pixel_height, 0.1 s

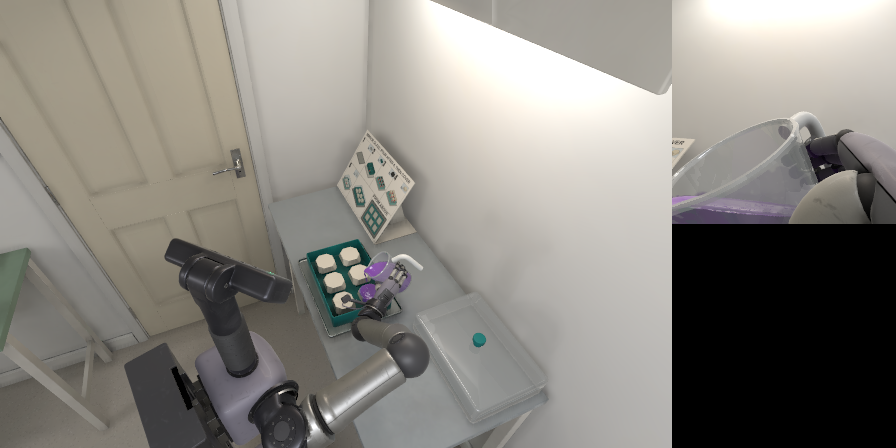R 139 926 766, 21 30 93, 65 -75 10, 81, tips 17 -13 102, 17 82 105, 3 81 106, -11 80 102. Base. Camera 1099, -2 68 73, 100 3 0

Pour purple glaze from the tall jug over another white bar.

R393274174500500499487t497549500i500468498m501476496r501494500 B500500500
